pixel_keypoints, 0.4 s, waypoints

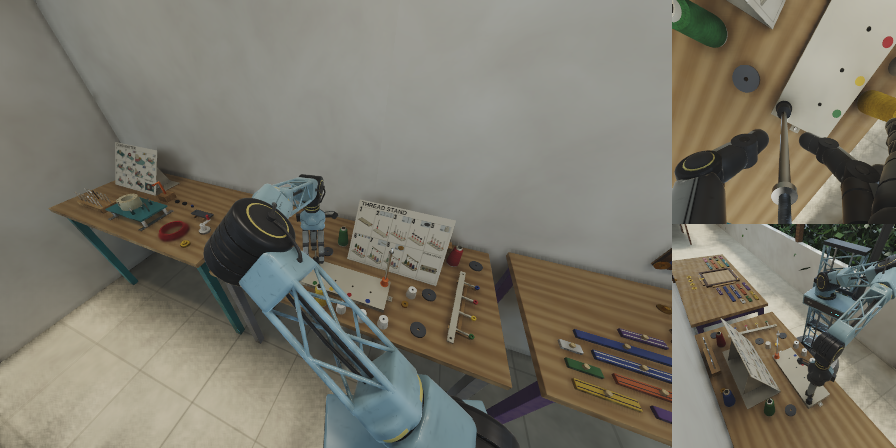R -95 77 988, -1 77 63, 6 63 -77, 36, tips 0 -31 176, 30 118 162, 0 29 178, -30 117 163. Base. Camera 827, 0 -77 -64

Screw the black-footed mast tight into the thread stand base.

R476493500477517505478532495t500499500i500506495m500501500r500508494 B500500500
